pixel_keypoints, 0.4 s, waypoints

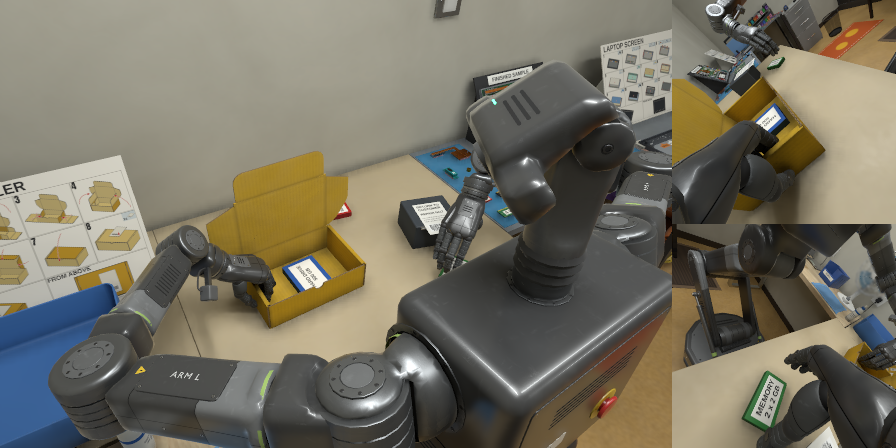R 288 70 1049, -3 76 64, -50 55 -67, 96, tips 15 -12 123, 21 106 124, 4 106 126, -13 107 122, -28 104 102. L -167 165 972, 5 74 67, -90 32 -28, 4, tips 15 -38 123, 21 -57 125, 3 -57 125, -12 -54 121, -27 -55 109. Base. Camera 1566, 2 -76 -65

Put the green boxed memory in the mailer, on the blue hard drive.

R632491508628529507612573508t500500500i500499501m500500500r500499500l499500500 L411557500417616501426612499t500482492i499517493m501502500r501503499 B500500500
